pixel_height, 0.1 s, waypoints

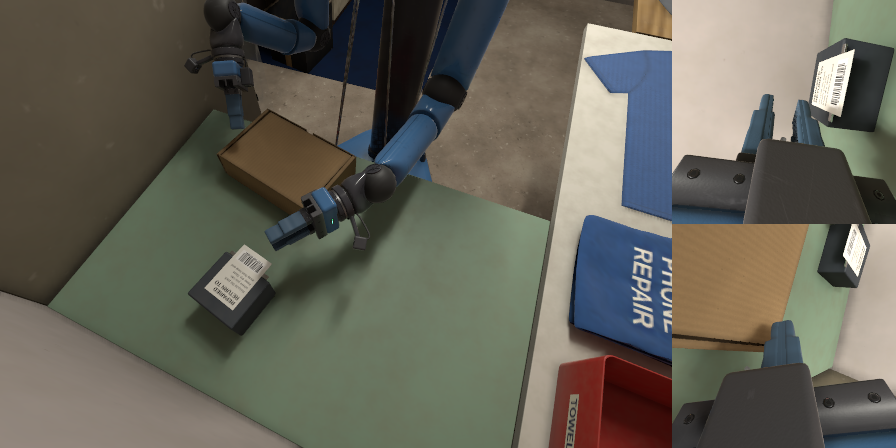R -239 559 559, 5 67 -74, 4 -75 -67, 0. L -126 557 267, -87 5 -50, 5 100 3, 22. Base. Camera 702, -2 88 47, 100 2 0

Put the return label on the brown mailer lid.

R236123144500501500501 L276242125 B499500500
